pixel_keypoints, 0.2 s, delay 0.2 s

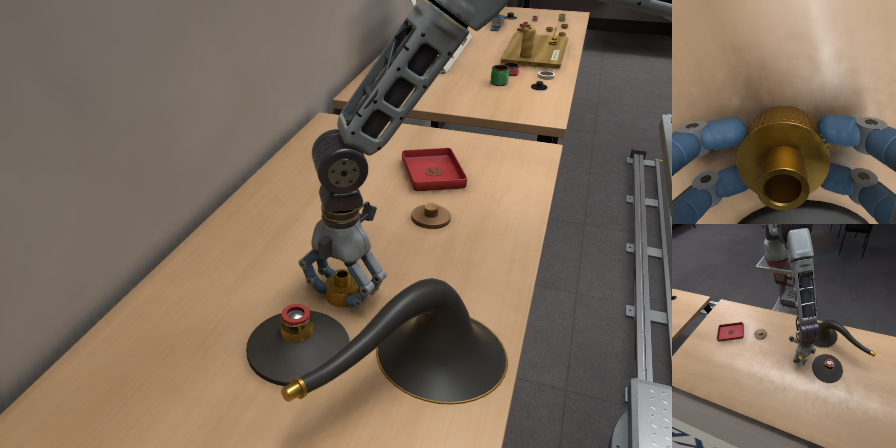R 11 117 1050, 2 84 55, 81 30 -50, 44, tips 18 -31 131, 18 29 131, -18 30 131, -18 -30 131. Camera 677, -2 -84 -54

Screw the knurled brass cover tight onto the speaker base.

R503500487493582484516596492t500518494i500472485m500471485r500528485
